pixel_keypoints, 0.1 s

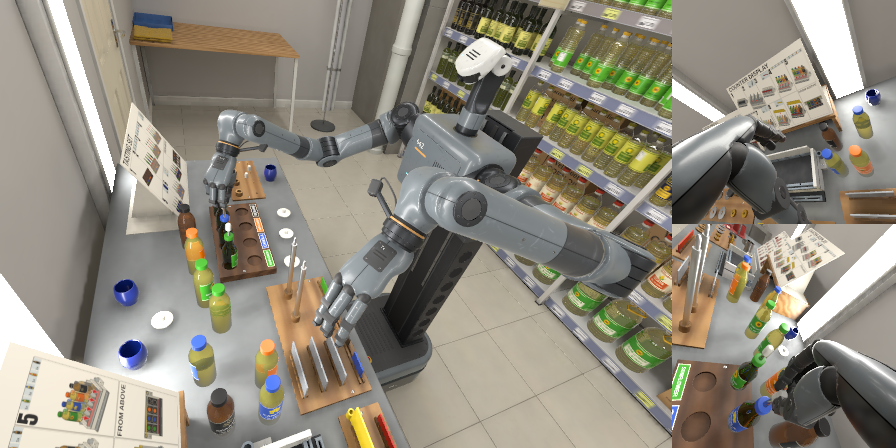R -324 -65 942, -18 74 64, -23 60 -76, 5, tips 17 37 123, 25 60 124, 6 57 124, -14 43 56. L 21 131 534, -17 75 64, 67 -38 63, 96, tips 17 13 122, 29 -106 123, 6 -107 125, -18 -107 121. Base. Camera 815, 17 -75 -64

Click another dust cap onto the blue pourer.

R387415503389465499387469506t502518493i499491497m500492496r500500500 L528542500 B500500500
